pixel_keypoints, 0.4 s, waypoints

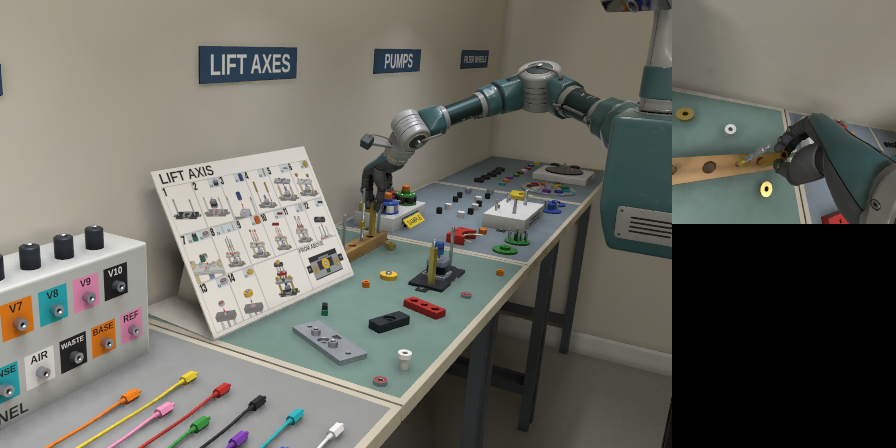R 92 -48 1631, -5 96 26, -48 -26 84, 7, tips 15 35 124, 24 57 125, 6 57 125, -10 42 57, -22 41 51. Base. Camera 504, 5 -96 -27

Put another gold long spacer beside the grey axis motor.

R570382456568459458566456456t501510497i498494498m500495498r500501499l500500500 B500500500
